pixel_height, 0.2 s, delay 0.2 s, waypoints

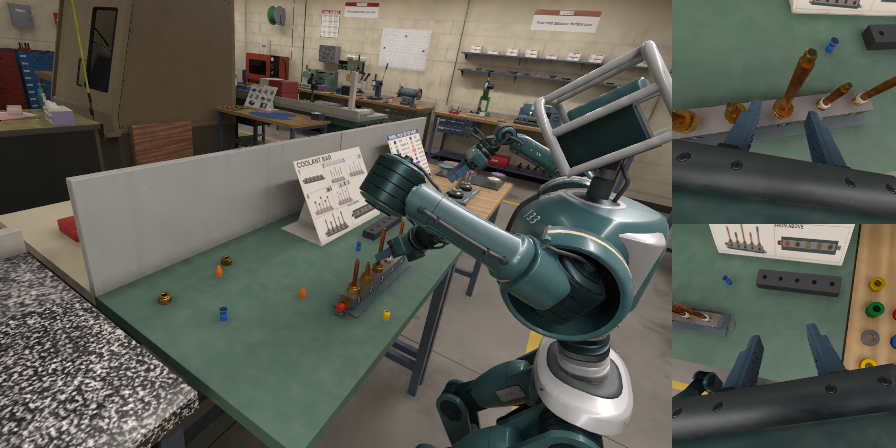R 438 322 1191, -60 79 14, 22 -1 98, 50. L 191 470 858, -42 72 56, 80 1 60, 50. Base. Camera 586, 4 42 91, 99 -10 0

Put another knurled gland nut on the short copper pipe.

R451175265500500500499 L386239187498481497500 B500500500
